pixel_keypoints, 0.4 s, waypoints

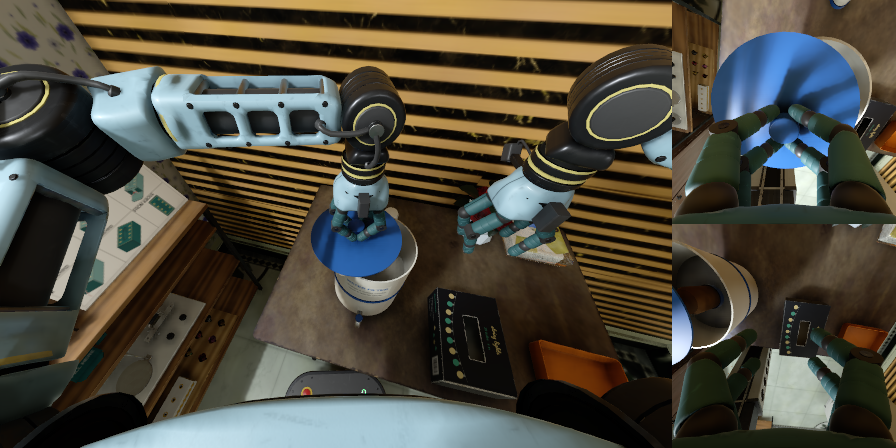R 254 25 372, 1 61 79, 100 5 -5, 55, tips 19 -36 131, 19 36 131, -19 36 131, -19 -36 131. L 38 8 423, 1 61 79, 100 -2 1, 8, tips 19 12 130, 19 -12 130, -19 -6 129, -19 7 129. Base. Camera 642, 0 -61 -79

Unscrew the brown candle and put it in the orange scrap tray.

R588435643547512596588504622t500500500i500500500m500500500r500500500 L435439465455512472445512472t499488495i500521490m500514493r500486493 B500500500
